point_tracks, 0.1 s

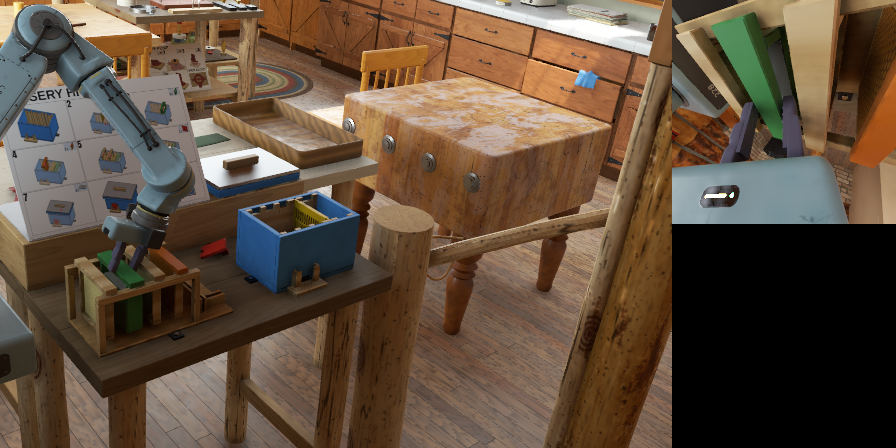R -387 83 1415, -41 90 13, 64 18 74, 30. Base. Camera 852, 10 -90 -43
0: (153.2, 209.1, 1.399)
1: (117.8, 265.0, 1.396)
2: (140.3, 268.6, 1.433)
base: (0.000, 0.000, 0.000)

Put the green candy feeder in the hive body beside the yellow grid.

0: (153.0, 202.2, 1.393)
1: (118.5, 258.6, 1.391)
2: (139.4, 262.1, 1.426)
